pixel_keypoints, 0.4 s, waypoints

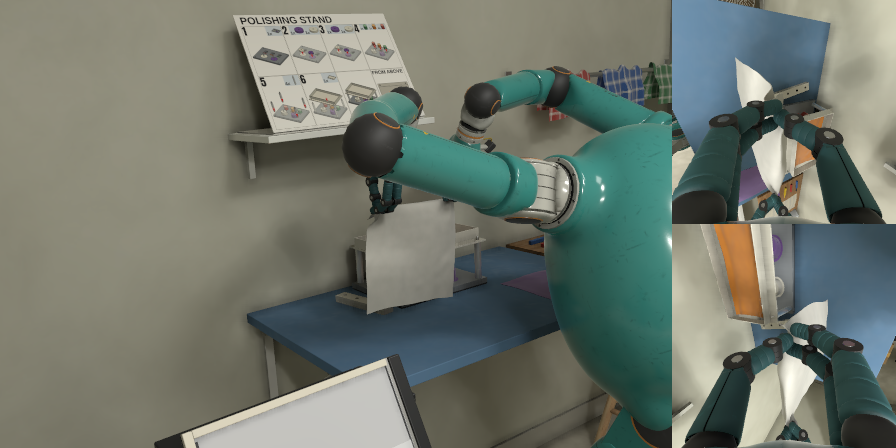R 253 -70 1482, -20 78 59, 50 60 -62, 0, tips 0 2 143, 12 15 146, -12 8 144. L 85 -41 1384, -18 78 60, -48 -60 64, 0, tips 0 -3 143, 12 -10 145, -12 -13 146. Base. Camera 558, -7 -97 -21

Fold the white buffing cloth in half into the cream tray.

R644371518622430521627438522t500505498i500494498m500498499 L572383518553444522558454523t500495498i500504499m500506498 B500500500
